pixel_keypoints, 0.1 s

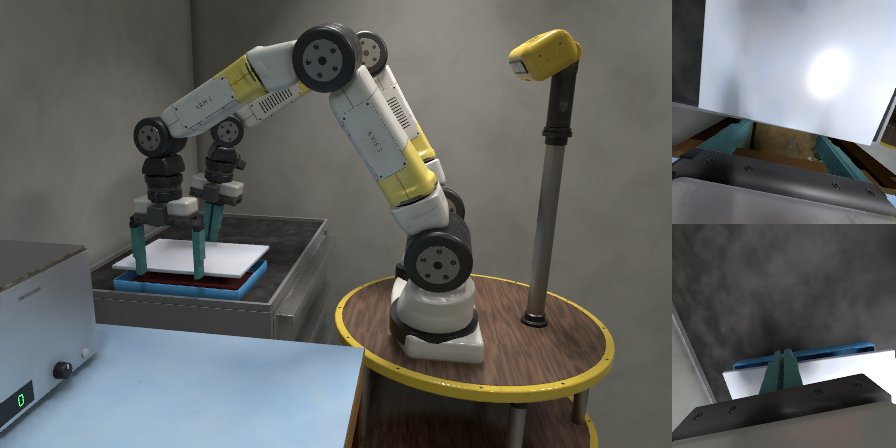R -297 32 1281, -20 94 29, 96 24 -12, 4. L -327 90 1069, -1 97 25, 99 5 -16, 110. Camera 435, 2 -97 -26

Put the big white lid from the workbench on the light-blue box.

R380446497368517497380521496 L331477504364569505307561504
